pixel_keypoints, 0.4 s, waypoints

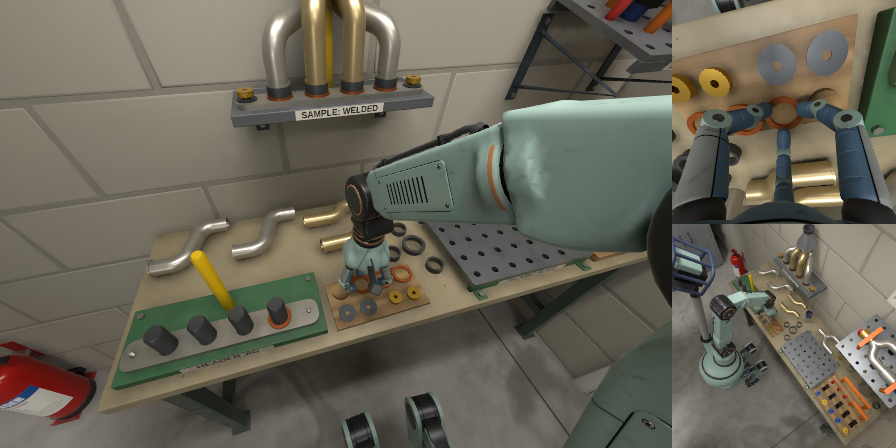R 59 131 564, -1 71 71, -90 -30 30, 33, tips 0 -24 145, 22 12 146, -21 12 146. Base. Head -14 45. Camera 1281, 0 -71 -70

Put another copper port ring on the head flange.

R529532497532586502517578493t500507498i490495496m510495496
